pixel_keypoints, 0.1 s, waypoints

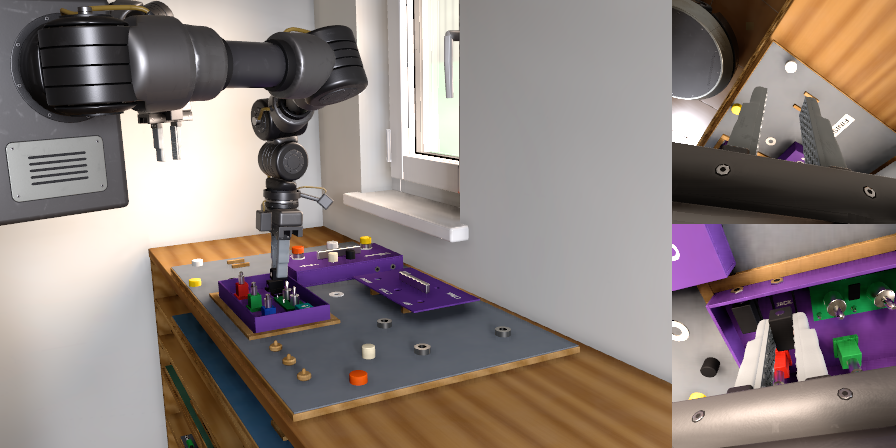R -108 86 1324, -5 98 18, 41 18 -90, 17. L -372 -153 1549, 4 98 21, 68 -17 71, 30. Base. Camera 420, -4 -98 -21

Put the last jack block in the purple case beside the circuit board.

R445472500442563495445567506 L328315500342394500323398500 B500500500
